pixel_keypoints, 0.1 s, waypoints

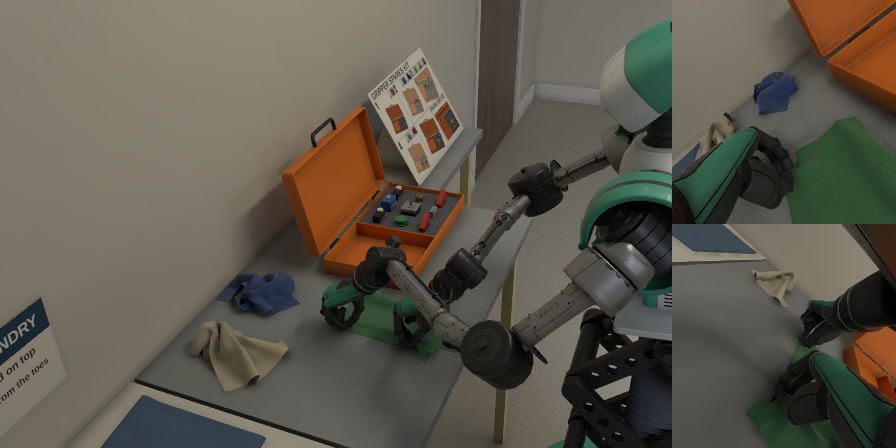R 158 244 1569, 6 86 51, -92 -15 37, 0, tips 16 48 120, 23 56 125, 1 52 123, -10 43 56, -22 42 51. L 20 213 1643, 7 85 52, 92 15 -36, 3, tips 16 -39 120, 23 -57 123, 6 -58 122, -10 -40 64, -21 -39 58. Base. Camera 1838, -6 -86 -51

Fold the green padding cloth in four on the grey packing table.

R574604501580676500571673500t504525485i497483492m504490494r500500500l501499500 L506579500512647501505644499t503476488i499511496m499512496r500500497l501500497 B500501500
